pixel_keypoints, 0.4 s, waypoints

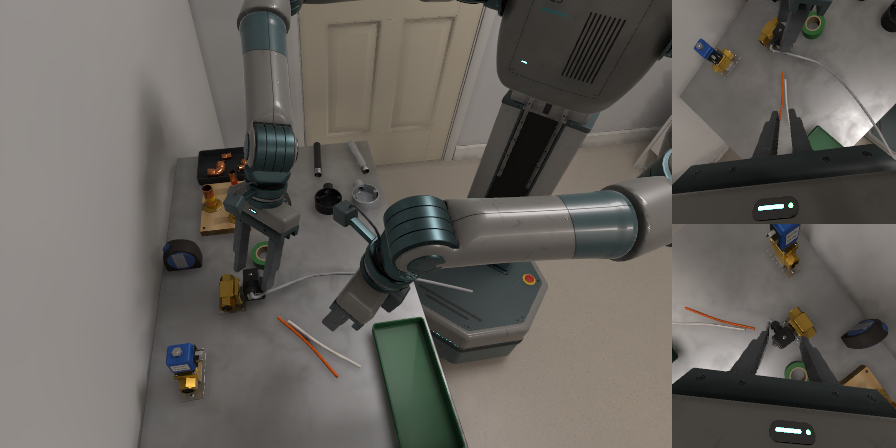R -156 94 774, -21 82 54, -81 -45 37, 60. L 1 146 651, -35 52 78, 53 -58 62, 18. Camera 725, 1 -64 -77

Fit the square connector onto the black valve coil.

R425491492433585492402553492 L530591500
